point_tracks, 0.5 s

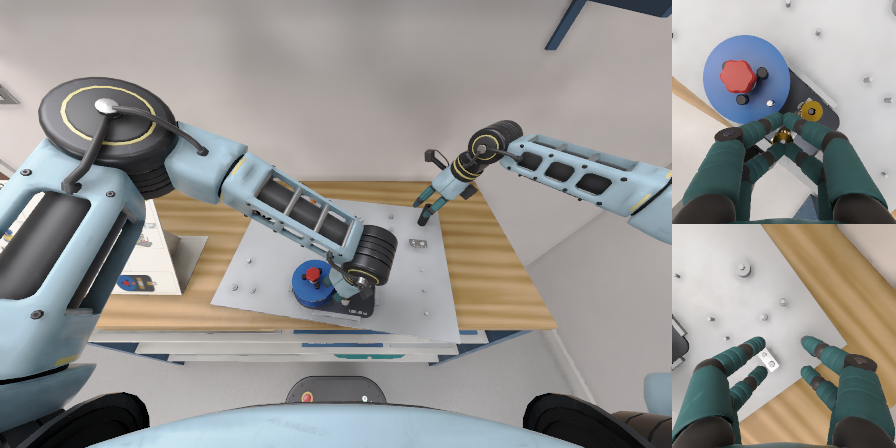R 249 -56 610, -21 43 88, 71 -55 44, 37, tips 19 -27 131, 19 27 131, -19 27 131, -19 -27 131. L 19 139 517, -14 43 89, 85 -42 33, 0, tips 19 5 130, 19 -8 131, -19 -5 130, -19 7 130. Base. Head 0 52. Camera 587, 0 -62 -78
0: (456.6, 175.1, 0.504)
1: (420.8, 208.0, 0.597)
2: (431.9, 197.2, 0.622)
3: (0.019, -0.027, 0.131)
4: (0.019, 0.027, 0.131)
5: (-0.019, 0.027, 0.131)
6: (-0.019, -0.027, 0.131)
10: (354.2, 270.9, 0.410)
11: (346.7, 281.0, 0.520)
12: (339.4, 285.4, 0.514)
13: (0.019, 0.005, 0.130)
14: (0.019, -0.008, 0.131)
15: (-0.019, -0.005, 0.130)
16: (-0.019, 0.007, 0.130)
base: (0.000, 0.000, 0.000)
head: (0.001, 0.899)

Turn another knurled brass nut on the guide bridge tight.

0: (456.5, 175.0, 0.505)
1: (420.7, 207.9, 0.597)
2: (431.9, 197.1, 0.623)
5: (-0.019, 0.028, 0.132)
10: (342.3, 271.3, 0.414)
11: (353.1, 286.8, 0.516)
12: (346.4, 281.4, 0.524)
13: (0.019, 0.003, 0.129)
14: (0.019, -0.003, 0.129)
15: (-0.019, -0.003, 0.129)
16: (-0.019, 0.005, 0.129)
